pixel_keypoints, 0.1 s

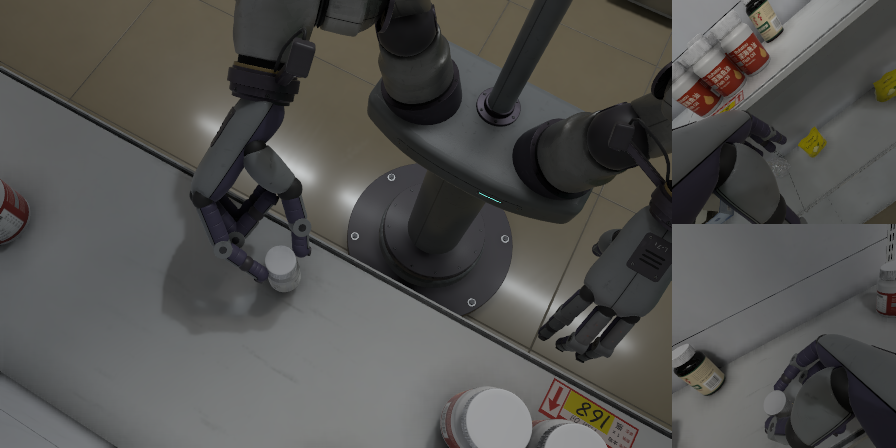R -59 31 572, 43 84 33, -89 45 -1, 9, tips 16 27 137, 24 72 138, 6 32 80, -11 28 71. L 287 80 691, -1 34 94, 54 -79 29, 106, tips 17 12 136, 28 -115 137, 5 -116 138, -18 -116 134. Camera 1860, 1 -34 -94

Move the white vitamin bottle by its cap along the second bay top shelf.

R378383500454534500424557500t500496500i501505500m500500502r500500502 L789559500
